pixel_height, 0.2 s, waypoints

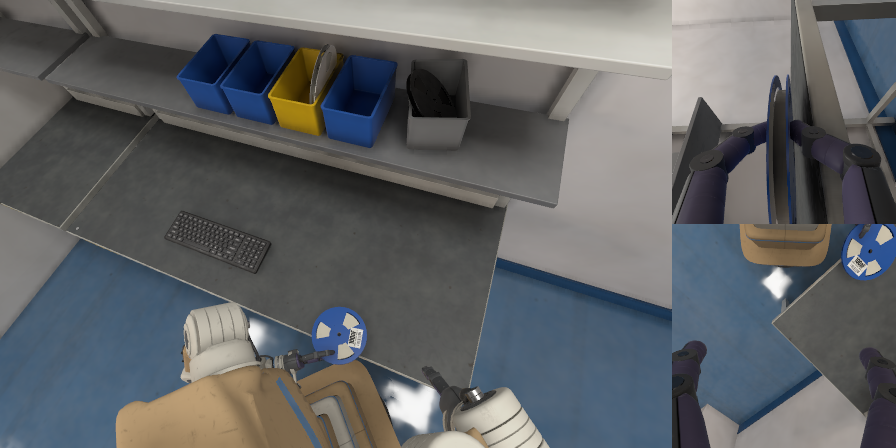R 112 613 -40, 0 100 0, -39 0 92, 126, tips 0 -74 146, 0 74 147. L -143 1076 103, 98 1 21, -1 100 0, 7, tips 0 10 145, 0 -13 146. Camera 1105, -10 88 46, 99 12 0

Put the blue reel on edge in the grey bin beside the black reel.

R450417492500500500500 L329351046500500500493t500473484i500539474
